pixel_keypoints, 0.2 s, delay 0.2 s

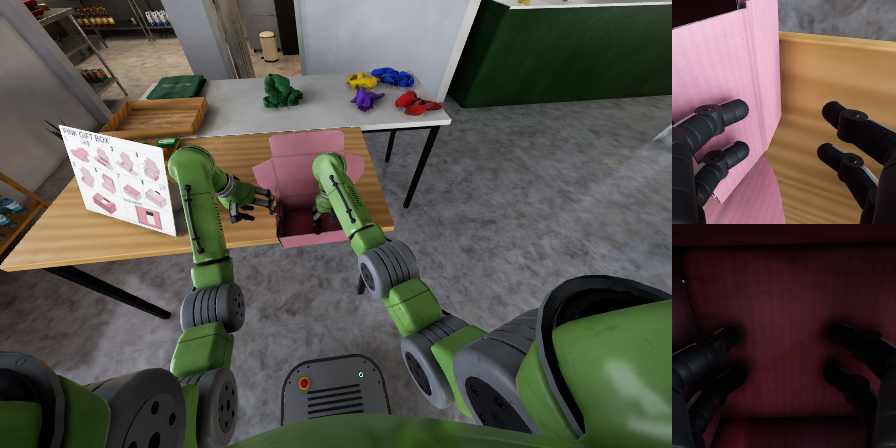R -19 -11 813, -1 56 83, -99 12 -10, 63, tips 18 -39 147, 18 40 146, -18 40 147, -18 -39 147. L -239 -46 711, 27 31 91, -95 26 19, 54, tips 19 36 147, 18 -34 147, -18 -36 147, -18 36 147. Base. Camera 1464, 0 -60 -80

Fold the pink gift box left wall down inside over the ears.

R493468516506496515481501514t499499501i500509502m500500500r500499500 L421451522429482518453473520t500500500i500498500m500500500r500500500
